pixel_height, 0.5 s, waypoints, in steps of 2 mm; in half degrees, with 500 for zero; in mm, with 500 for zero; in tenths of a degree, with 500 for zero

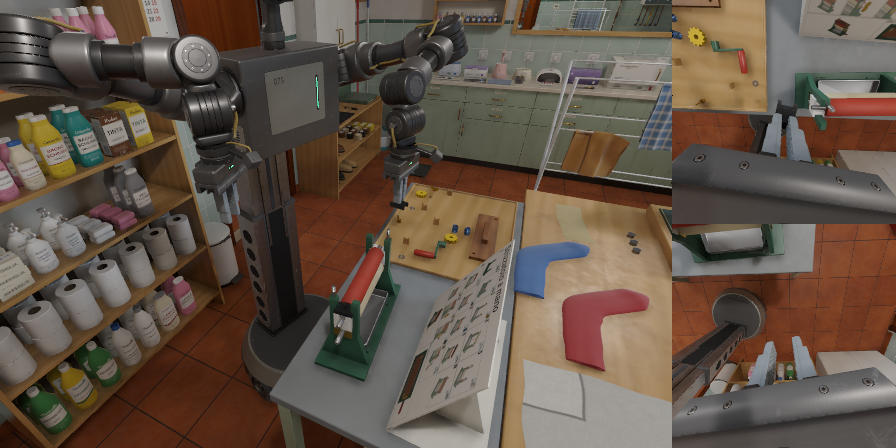R -229 384 630, 0 100 0, -25 0 -97, 24. L 161 482 855, 0 100 0, -60 0 -80, 9. Base. Camera 1614, -1 55 83, 100 3 0

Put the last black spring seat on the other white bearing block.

R229212615500500500500 L379212562500472500491 B500500500
